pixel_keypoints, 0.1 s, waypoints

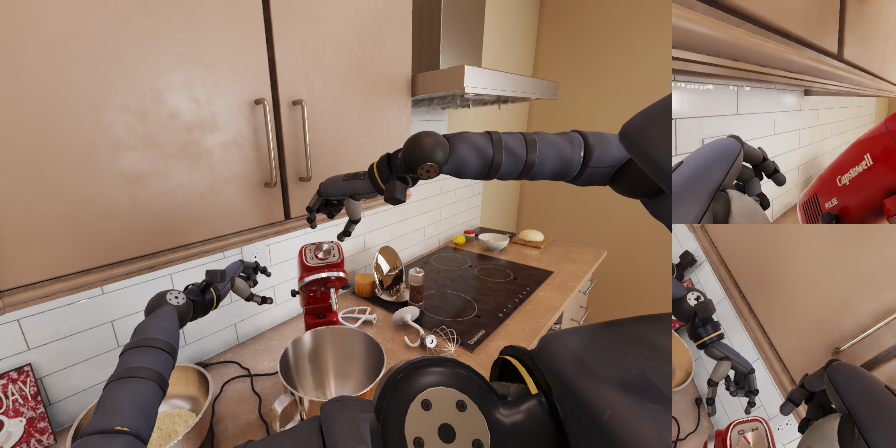R -16 10 591, -26 76 59, -91 -40 11, 26, tips 15 18 124, 15 75 125, 6 43 74, -10 40 66, -22 39 60. L -157 142 714, 70 39 60, 19 71 -68, 37, tips 15 -11 124, 15 -82 125, 6 -44 74, -10 -40 66, -22 -39 60. Camera 650, -5 -96 -28

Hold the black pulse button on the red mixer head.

R509426498502514498480499498t500500500i500500500m500500500r500500500l500500500 L382568499431606502430578496t500500500i500500500m500500499r500500500l500500499
